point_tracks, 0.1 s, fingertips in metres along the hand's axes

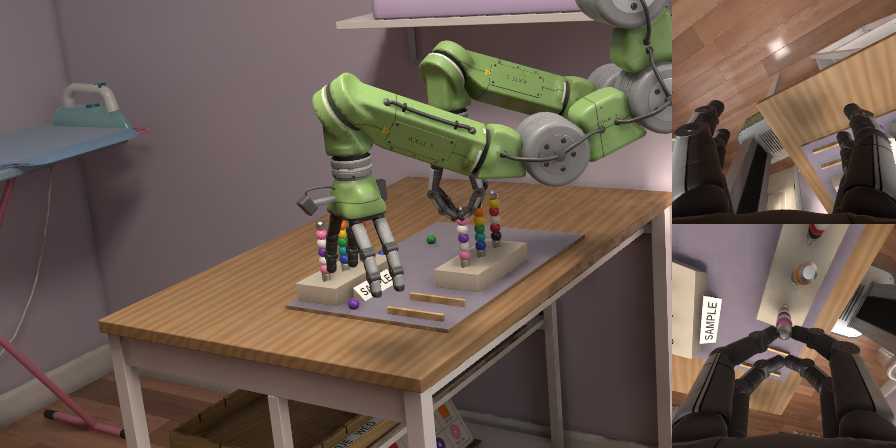R 216 -22 1961, 11 96 27, 97 -4 -25, 11, tips 18 -13 146, 18 14 146, -18 7 144, -18 -7 144. L 41 73 1661, 11 96 27, -43 -20 88, 126, tips 18 74 147, 18 -74 147, -18 -74 147, -18 74 147. Base. Camera 676, -11 -96 -27
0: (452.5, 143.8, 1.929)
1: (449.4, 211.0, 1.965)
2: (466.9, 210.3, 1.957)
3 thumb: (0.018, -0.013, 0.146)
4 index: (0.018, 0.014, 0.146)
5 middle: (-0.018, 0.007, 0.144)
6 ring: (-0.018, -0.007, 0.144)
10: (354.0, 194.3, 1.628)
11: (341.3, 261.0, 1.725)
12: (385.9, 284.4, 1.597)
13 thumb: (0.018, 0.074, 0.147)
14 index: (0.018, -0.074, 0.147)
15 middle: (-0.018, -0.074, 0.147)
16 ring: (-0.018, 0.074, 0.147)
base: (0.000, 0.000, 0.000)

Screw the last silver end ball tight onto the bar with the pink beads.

0: (447.1, 143.9, 1.934)
1: (448.2, 210.0, 1.973)
2: (457.4, 211.1, 1.960)
3 thumb: (0.018, -0.007, 0.143)
4 index: (0.020, 0.005, 0.143)
5 middle: (-0.018, 0.005, 0.143)
6 ring: (-0.018, -0.005, 0.143)
10: (354.2, 194.3, 1.628)
11: (341.3, 261.0, 1.725)
12: (386.0, 284.5, 1.597)
